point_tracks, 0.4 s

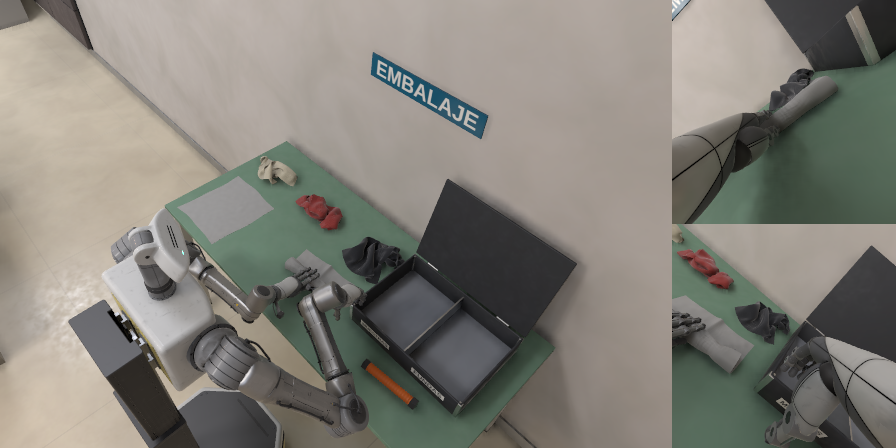R 34 287 1696, -3 67 74, 66 -54 51, 79, tips 11 3 134, 25 98 135, 7 99 136, -11 99 132. L -144 283 1929, 21 45 87, -66 72 -21, 41, tips 30 -105 101, 29 -157 102, 4 -166 110, -19 -156 105. Base. Camera 1603, 2 -67 -75
0: (346.4, 286.3, 1.607)
1: (335.4, 315.5, 1.670)
2: (354.1, 297.3, 1.721)
3: (0.011, 0.003, 0.134)
4: (0.025, 0.098, 0.135)
5: (0.007, 0.099, 0.136)
6: (-0.011, 0.099, 0.132)
10: (289.3, 284.8, 1.825)
11: (293.1, 300.9, 1.923)
12: (303.4, 289.3, 1.935)
13: (0.030, -0.105, 0.101)
14: (0.029, -0.157, 0.102)
15: (0.004, -0.166, 0.110)
16: (-0.019, -0.156, 0.105)
base: (0.000, 0.000, 0.000)

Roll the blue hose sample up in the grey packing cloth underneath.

0: (346.4, 286.3, 1.607)
1: (335.4, 315.4, 1.670)
2: (354.1, 297.3, 1.721)
4: (0.025, 0.099, 0.135)
10: (289.9, 284.6, 1.827)
11: (293.7, 300.6, 1.925)
12: (303.5, 289.6, 1.938)
14: (0.029, -0.153, 0.106)
16: (-0.019, -0.156, 0.106)
